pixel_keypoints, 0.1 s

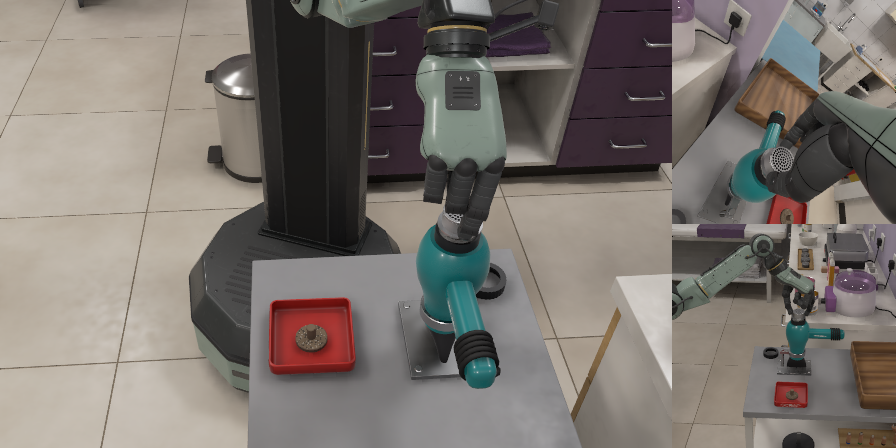R 139 -16 758, 0 73 68, -2 68 -73, 21, tips 20 28 149, 20 83 150, 8 54 76, -13 52 67. Base. Camera 747, 0 -73 -68

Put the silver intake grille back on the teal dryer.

R640348506623472498626495513t500508498i501492498m500499501r500500500 B500500500
